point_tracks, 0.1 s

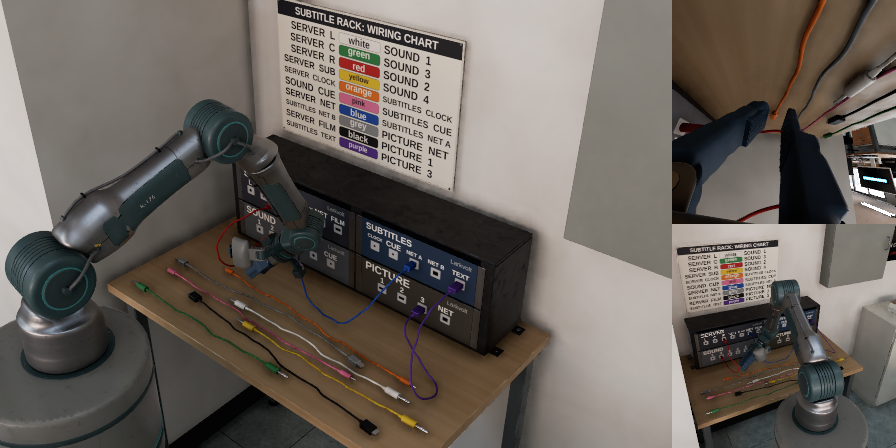R -211 119 1958, -58 42 70, -65 27 -71, 20. Base. Camera 1170, -1 -85 -52
0: (276.8, 251.1, 1.874)
1: (257.5, 267.5, 1.972)
2: (245.8, 272.4, 1.944)
base: (0.000, 0.000, 0.000)

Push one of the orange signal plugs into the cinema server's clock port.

0: (273.0, 251.3, 1.884)
1: (253.2, 266.0, 1.983)
2: (241.6, 270.9, 1.954)
